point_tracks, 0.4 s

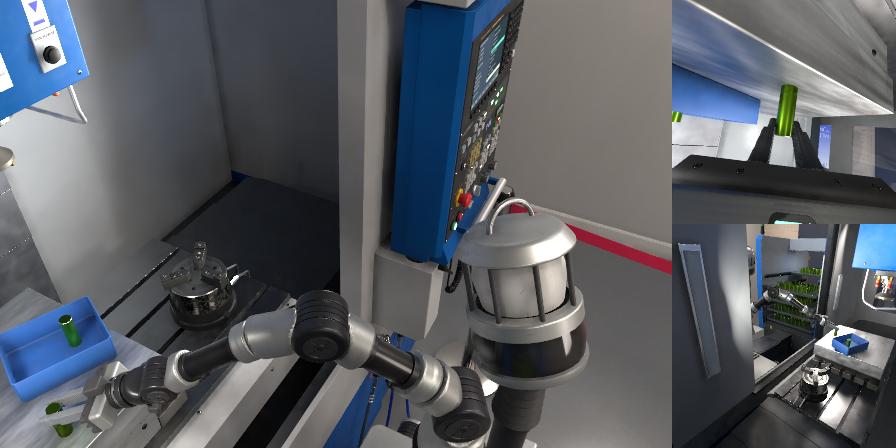R -583 386 1194, -91 32 27, -1 64 -77, 29. Camera 1121, -1 -77 -64
0: (97.0, 397.5, 1.162)
1: (54.9, 400.9, 1.213)
2: (45.6, 422.2, 1.175)

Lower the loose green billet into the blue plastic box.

0: (92.7, 387.9, 1.143)
1: (49.1, 393.6, 1.191)
2: (41.4, 410.5, 1.160)
